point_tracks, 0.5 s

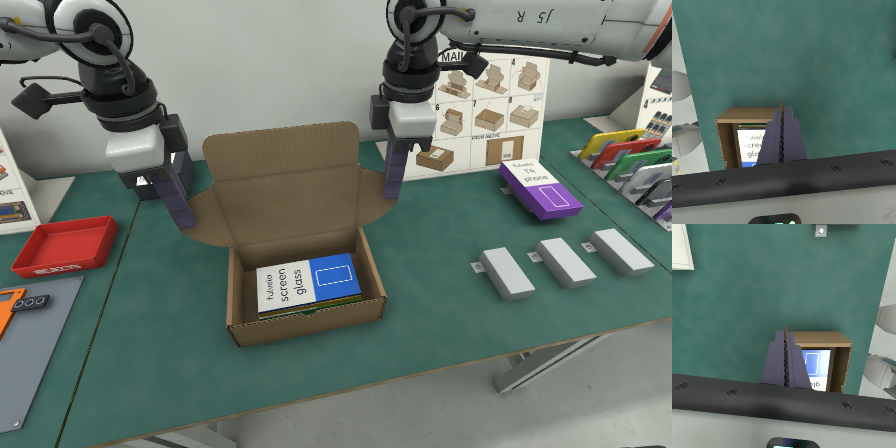R 93 -59 514, 0 67 74, 6 74 -67, 2. L -233 -10 469, -1 67 74, -34 -70 63, 2. Base. Camera 518, 0 -67 -74
0: (400.6, 124.0, 0.425)
1: (388.4, 184.0, 0.522)
2: (390.7, 192.7, 0.507)
10: (150.5, 151.4, 0.380)
11: (184.8, 211.8, 0.476)
12: (185.2, 221.7, 0.462)
base: (0.000, 0.000, 0.000)

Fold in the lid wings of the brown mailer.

0: (390.8, 141.7, 0.396)
1: (385.0, 204.0, 0.489)
2: (376.4, 209.8, 0.480)
10: (169.1, 167.8, 0.358)
11: (195.6, 231.8, 0.449)
12: (207.2, 235.0, 0.445)
base: (0.000, 0.000, -0.001)
